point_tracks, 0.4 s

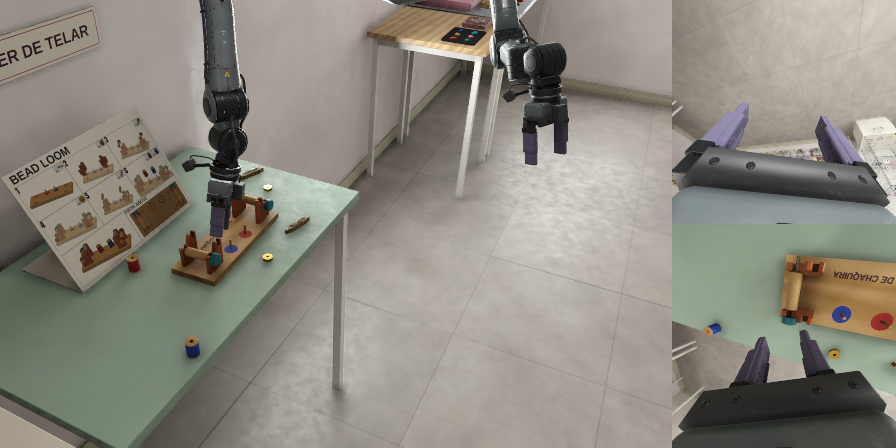R -269 8 1410, -15 93 34, 8 -33 94, 44. L 479 -160 1393, 13 93 34, 81 -30 50, 94. Base. Camera 952, 1 -82 -57
0: (223.3, 177.0, 1.369)
1: (215.0, 231.3, 1.380)
2: (222.2, 222.1, 1.440)
10: (544.6, 100.3, 1.352)
11: (560.6, 147.1, 1.422)
12: (528.7, 158.9, 1.364)
base: (0.000, 0.000, 0.000)

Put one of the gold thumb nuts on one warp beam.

0: (257.8, 175.3, 1.395)
1: (239.0, 226.3, 1.386)
2: (237.6, 218.9, 1.446)
10: (544.7, 100.2, 1.352)
11: (560.7, 147.0, 1.422)
12: (528.8, 158.8, 1.364)
